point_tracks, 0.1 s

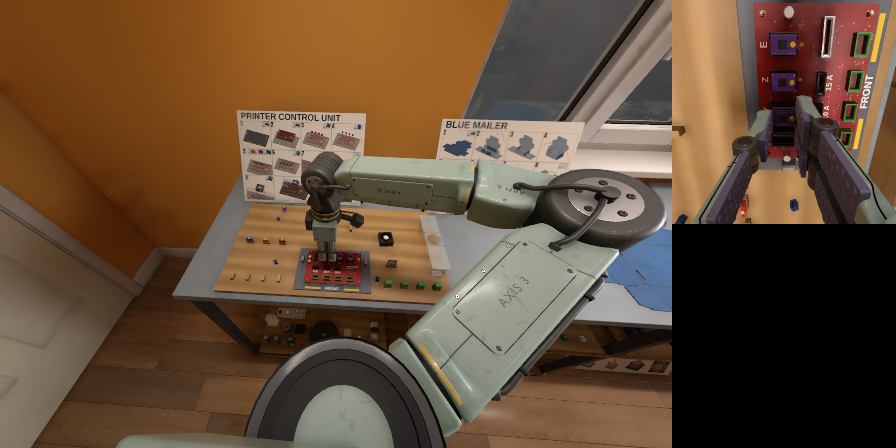R -22 73 613, 0 67 74, -7 74 -67, 20. Base. Head 4 48. Camera 568, 0 -67 -74
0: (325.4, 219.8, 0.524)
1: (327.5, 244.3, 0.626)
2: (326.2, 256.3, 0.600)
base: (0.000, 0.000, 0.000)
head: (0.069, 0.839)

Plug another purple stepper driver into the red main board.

0: (325.5, 222.1, 0.530)
1: (327.2, 248.8, 0.626)
2: (326.6, 254.9, 0.612)
